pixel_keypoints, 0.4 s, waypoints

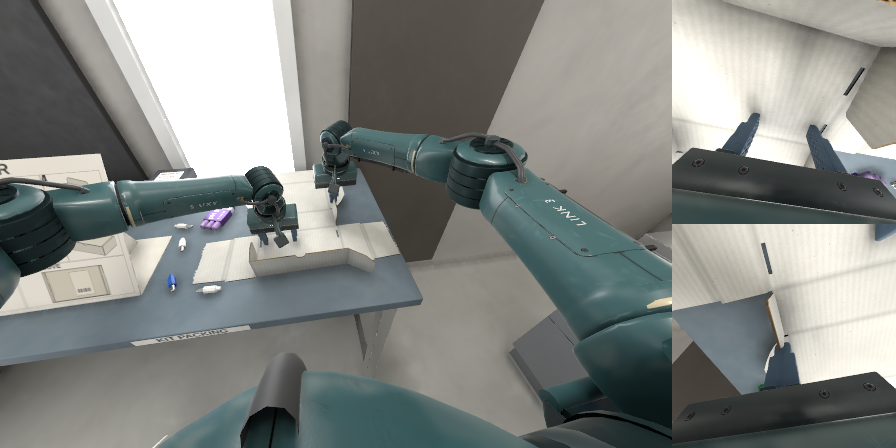R -9 -78 678, -5 55 83, -98 12 -15, 0. L -152 39 610, -5 54 84, -98 12 -14, 66. Base. Camera 449, 0 -75 -66

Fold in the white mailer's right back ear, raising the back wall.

R501419431503464447494465444 L436488521428528516461521518 B500500500
